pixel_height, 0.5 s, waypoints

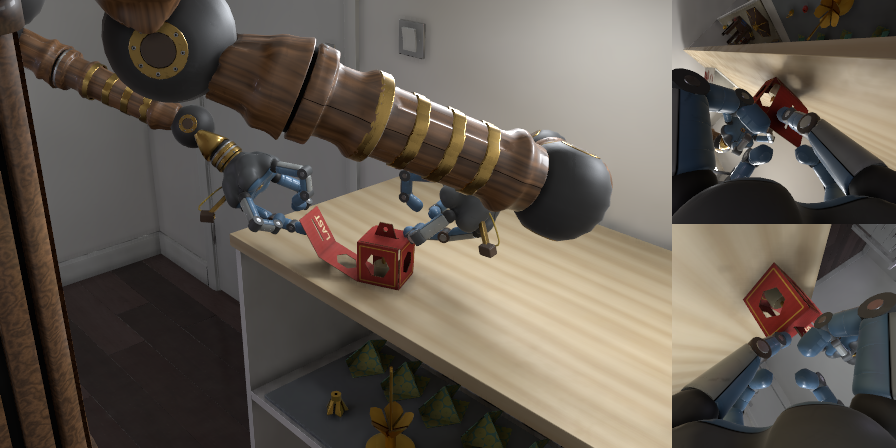R 123 630 1331, -71 62 34, -56 -79 26, 14, tips 0 1 178, 34 0 132, 0 34 132, -34 0 132. L -73 644 1389, 73 59 -35, -53 81 25, 15, tips 0 0 178, 34 0 132, 0 -34 132, -34 0 132. Base. Camera 725, -1 42 91, 100 2 0

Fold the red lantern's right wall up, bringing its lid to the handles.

R410231094500500500508t500492504i500500500m500500501r500500500 L328211120499500498501t500500500i500500500m500500500r500501500 B500500500
